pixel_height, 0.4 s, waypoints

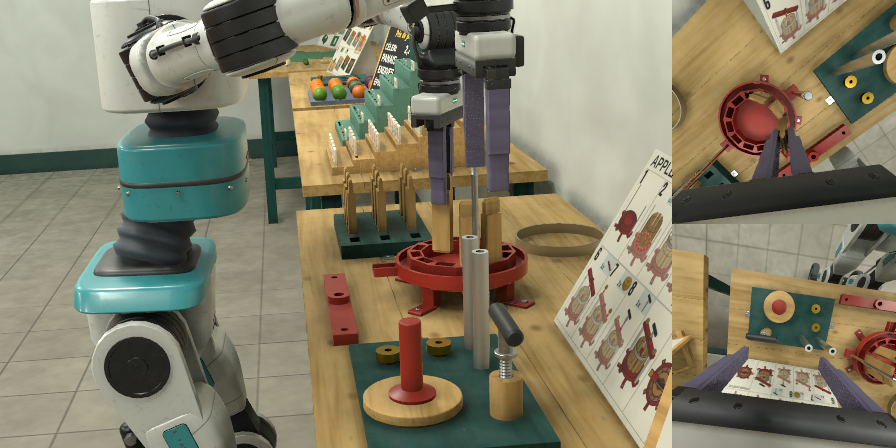R 170 251 1161, 0 100 0, -5 0 100, 128. L 149 365 1505, -1 100 0, -46 0 -89, 15. Base. Camera 554, -1 26 97, 100 5 0

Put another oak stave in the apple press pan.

R484167304500501500500 L443200179499500499485 B499500500
